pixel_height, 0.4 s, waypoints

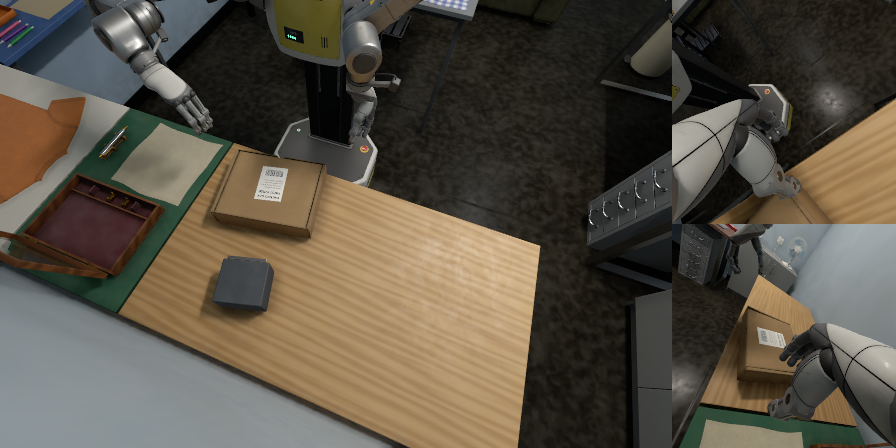R -369 628 605, 10 99 -9, 77 -14 -62, 64, tips 12 11 134, 25 91 135, 7 91 135, -12 92 131. L 68 648 571, -21 85 -49, -34 -53 -78, 68, tips 12 -9 134, 25 -93 136, 7 -93 135, -12 -94 131. Base. Camera 812, 1 90 43, 100 -1 0

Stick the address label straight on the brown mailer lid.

R195117185500501499502t500499500i500501500m500501500r500500500 L357135165500500500501t500500500i500501500m500500500r500501500 B500500500
